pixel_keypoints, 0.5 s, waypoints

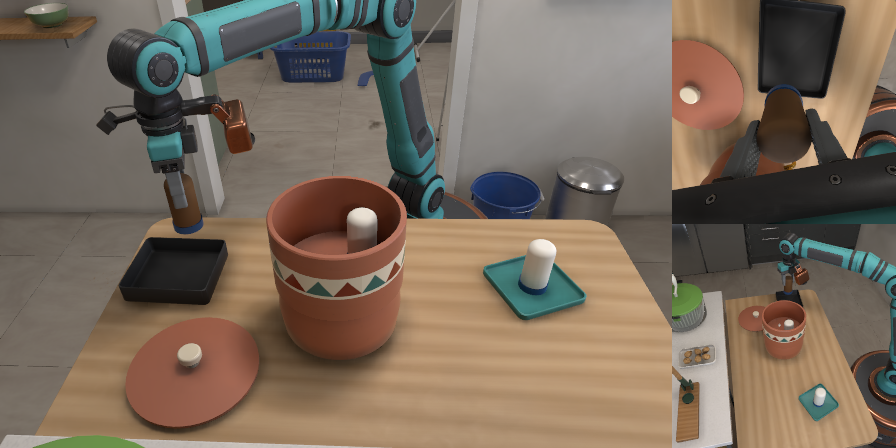R -266 -55 881, 3 79 61, -23 -59 78, 46. Camera 705, -3 -79 -61

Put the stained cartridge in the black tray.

R317418588330515587335487575
